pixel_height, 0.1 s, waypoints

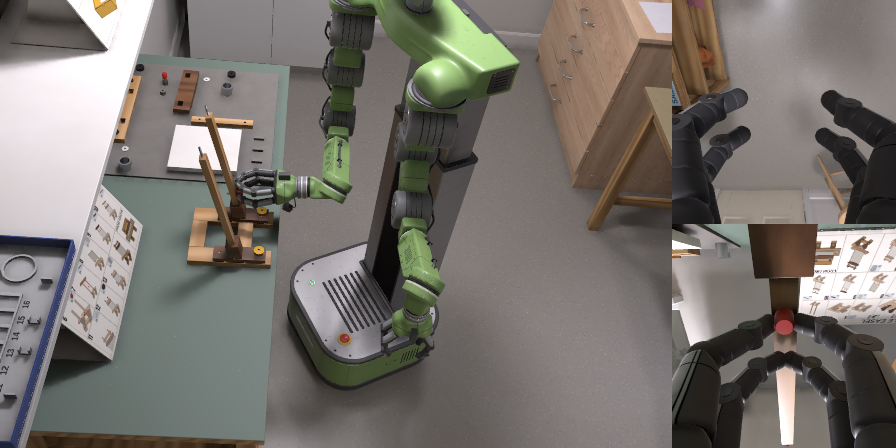R -112 1443 1352, -100 9 0, 0 0 -100, 10, tips 18 -12 147, 18 14 146, -18 6 146, -18 -5 146. L 320 1535 943, 0 100 0, 100 0 -3, 59, tips 19 38 146, 18 -38 146, -18 -38 146, -18 38 146. Base. Camera 1579, 7 76 65, 100 -10 0

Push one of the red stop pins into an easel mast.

R239186135500498500503t500499500i500502500m500502500r500498500 L403346044500501500501t500500500i500499500m500500500r500501500 B500500500
